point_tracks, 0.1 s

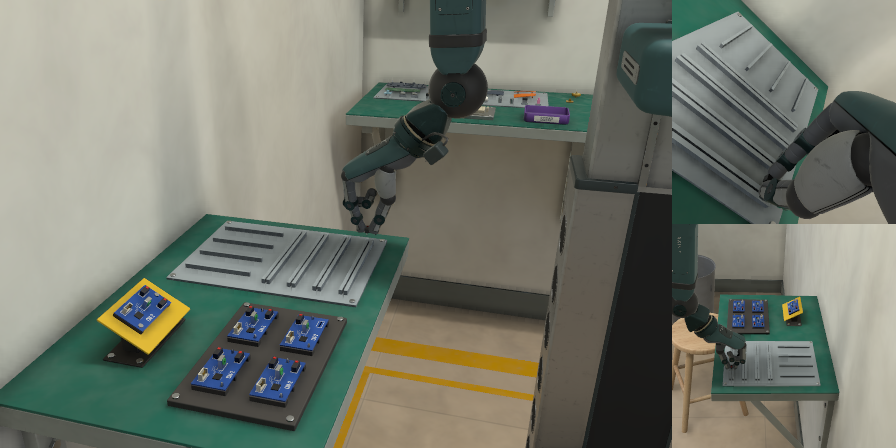R 45 0 940, -1 91 42, -95 -14 29, 0, tips 15 36 124, 16 55 126, 6 44 72. Base. Camera 427, 0 -91 -41
0: (368.2, 145.4, 0.889)
1: (372.2, 224.2, 0.937)
2: (359.2, 222.2, 0.943)
3: (0.015, 0.036, 0.124)
4: (0.016, 0.055, 0.126)
5: (0.006, 0.044, 0.072)
base: (0.000, 0.000, 0.000)

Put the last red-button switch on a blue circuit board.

0: (376.2, 140.9, 0.887)
1: (373.2, 218.8, 0.940)
2: (360.3, 215.8, 0.945)
3: (0.015, 0.038, 0.124)
4: (0.017, 0.052, 0.126)
5: (0.006, 0.043, 0.072)
